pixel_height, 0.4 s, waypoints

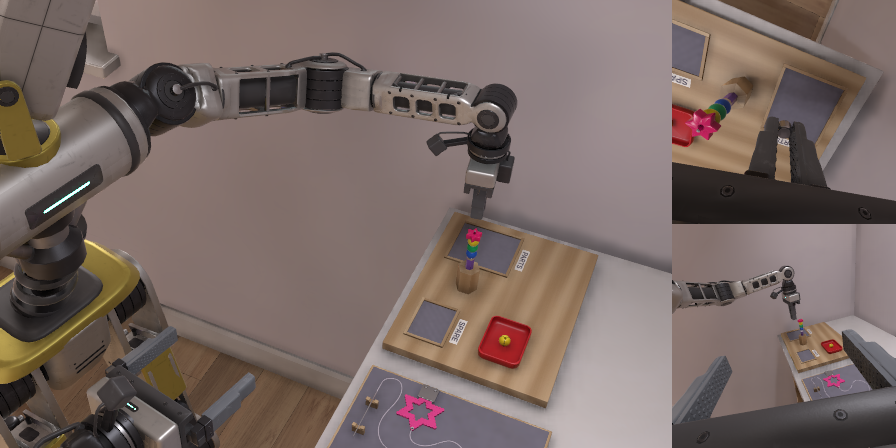R -147 760 593, 60 8 80, 80 -5 -59, 110. L 247 968 1088, 0 100 0, 30 0 95, 13. Base. Camera 1118, 0 68 73, 100 0 0

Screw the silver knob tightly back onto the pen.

R204361359 L478201192500416500496 B500500500
